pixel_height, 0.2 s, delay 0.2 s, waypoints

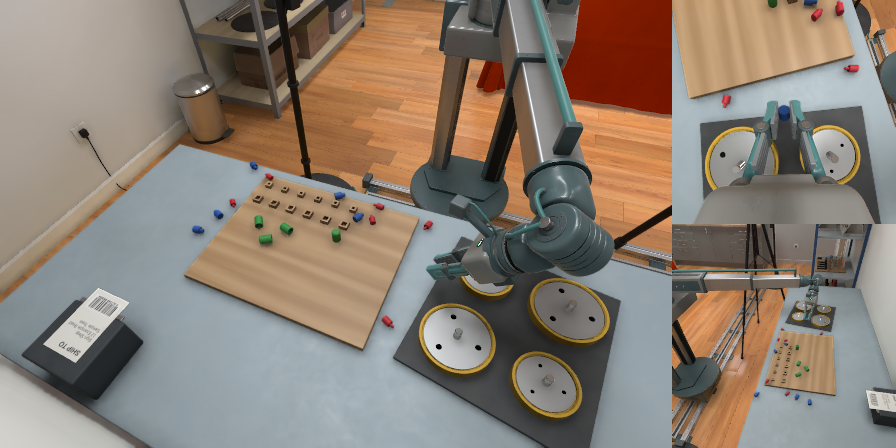R 143 557 380, -51 77 39, 61 0 79, 14. Base. Camera 633, -5 75 66, 100 7 0

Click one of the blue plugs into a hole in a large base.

R461294076523463543486 B500500500
